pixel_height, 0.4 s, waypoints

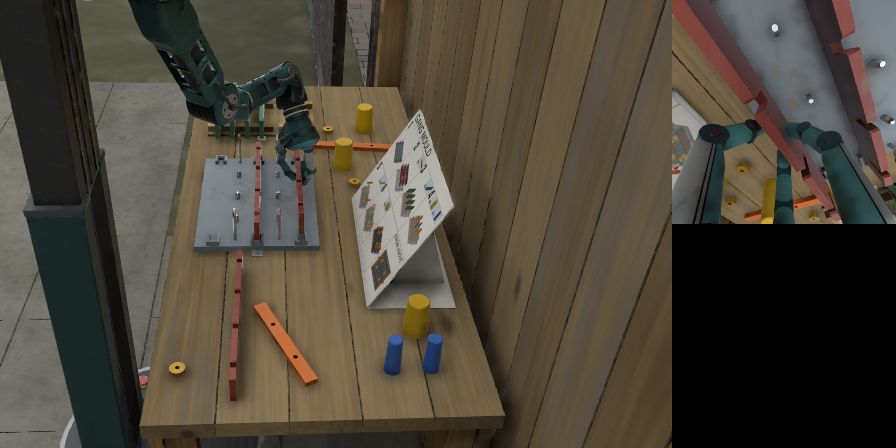R -51 969 1573, -1 100 3, -57 -3 82, 27, tips 0 -27 152, 9 5 154, -24 14 153. Base. Camera 1054, 3 58 82, 100 -5 0

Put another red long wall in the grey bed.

R298174085504501502486t500503499i488493492m504497499 B500500500
